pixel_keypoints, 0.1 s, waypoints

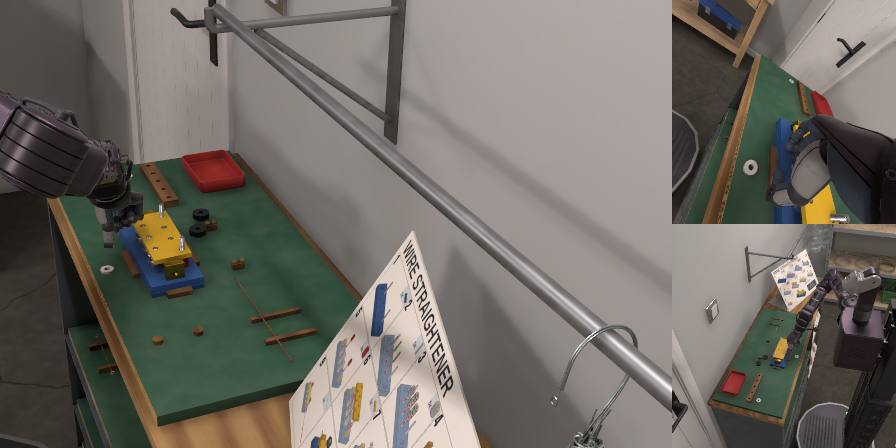R -350 24 1545, -3 88 48, 3 -48 88, 17, tips 13 19 90, 14 59 91, 5 37 63, -8 34 55, -18 33 50. Base. Camera 841, 3 -88 -47

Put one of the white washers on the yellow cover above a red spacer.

R270439505275550503279531506t500499500i499501500m500500500r500500499l500500500 B500500500
